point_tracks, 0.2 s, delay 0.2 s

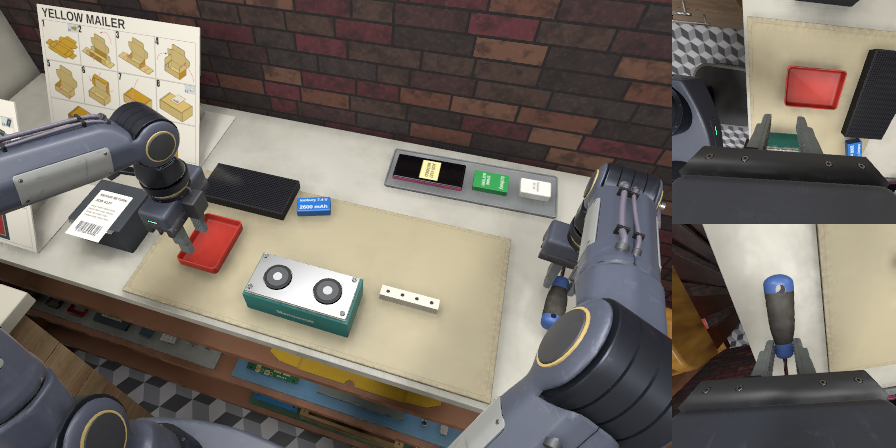R 376 100 759, 4 62 78, -90 -33 30, 26. L -242 20 770, 4 62 79, 32 -75 57, 36. Base. Camera 1542, -4 -61 -79
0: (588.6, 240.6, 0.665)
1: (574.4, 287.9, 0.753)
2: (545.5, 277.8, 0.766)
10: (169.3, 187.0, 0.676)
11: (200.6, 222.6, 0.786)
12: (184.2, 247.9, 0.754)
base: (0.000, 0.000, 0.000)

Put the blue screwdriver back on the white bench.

0: (575.5, 259.4, 0.705)
1: (555.8, 299.3, 0.796)
2: (544.0, 295.1, 0.802)
10: (169.0, 186.9, 0.676)
11: (200.4, 222.4, 0.786)
12: (183.9, 247.8, 0.754)
